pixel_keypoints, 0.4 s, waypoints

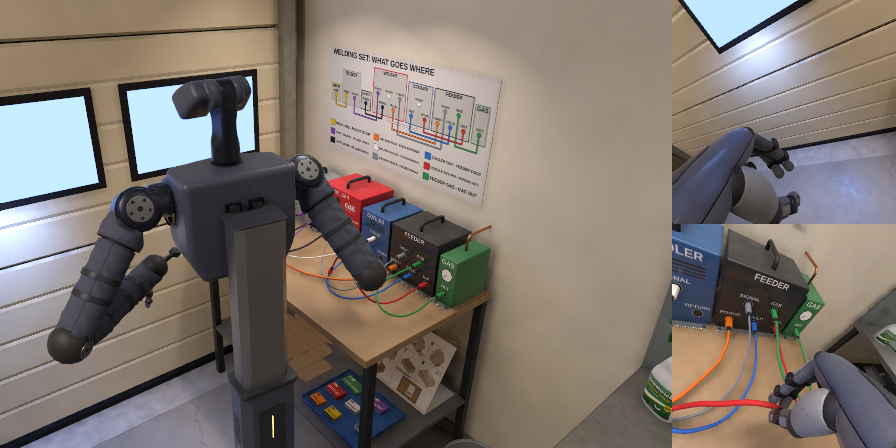R 40 120 1859, -5 84 54, 99 -1 10, 3, tips 16 36 126, 26 52 126, 8 55 127, -10 43 56, -22 42 51. L -584 234 1646, -3 80 60, 88 31 -37, 23, tips 15 -28 124, 23 -66 125, 6 -66 125, -10 -40 66, -21 -39 59. Base. Camera 1938, 3 -90 -44

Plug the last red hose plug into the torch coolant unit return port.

R500507519495551517499550518t501524491i496489495m498487493r500500500l500500500 L299570500314619499301609501t500500500i500500500m500500500r500500500l500500499 B500500500
